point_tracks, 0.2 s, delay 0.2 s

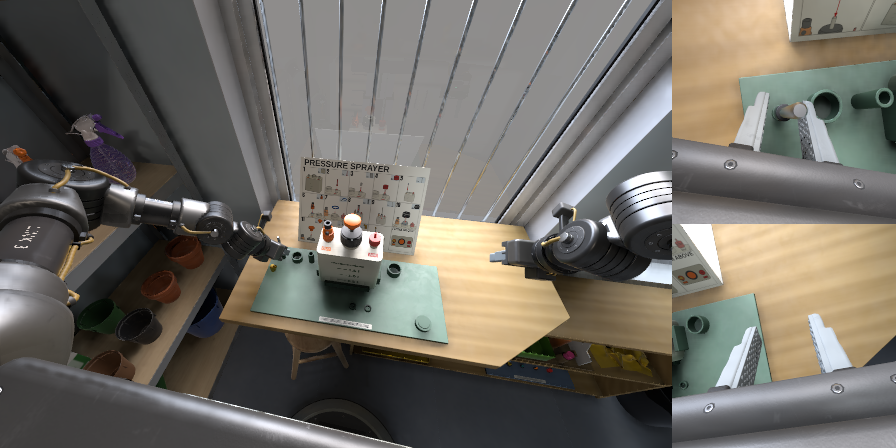R 397 82 545, 8 22 97, 99 12 -11, 48. L -181 86 787, 26 22 94, 88 35 -33, 30. Base. Camera 687, 0 -68 -73
0: (548.3, 253.8, 0.428)
1: (491.4, 256.4, 0.548)
2: (522.8, 260.4, 0.541)
10: (260.7, 243.9, 0.674)
11: (286.9, 251.7, 0.779)
12: (274.9, 245.9, 0.795)
base: (0.000, 0.000, 0.000)

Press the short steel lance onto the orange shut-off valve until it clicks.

0: (548.4, 253.8, 0.428)
1: (491.5, 256.5, 0.548)
2: (522.8, 260.4, 0.541)
10: (260.8, 243.9, 0.674)
11: (283.3, 249.9, 0.784)
12: (278.5, 247.6, 0.790)
